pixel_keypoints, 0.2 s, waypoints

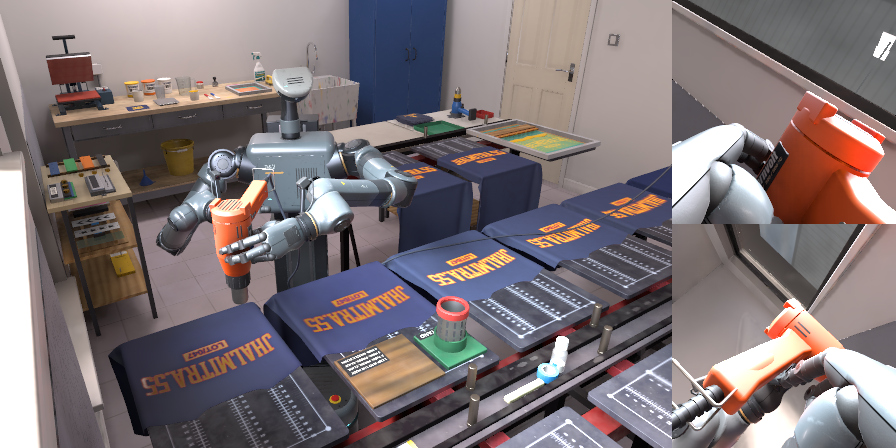R -188 -21 1221, 98 8 -20, -21 26 -94, 70, tips 17 -13 122, 29 104 124, 6 44 75, -13 40 67. L -208 46 1078, -93 25 28, 19 -34 92, 74, tips 18 -5 124, 28 -100 125, 6 -92 125, -14 -43 56. Base. Camera 937, -2 -90 -44

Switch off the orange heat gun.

R373481494427479497412494491t500500500i500501500m500501500r500500500 L452509500408520494394541507t507451489i503514503m497525496r500500500 B500500500
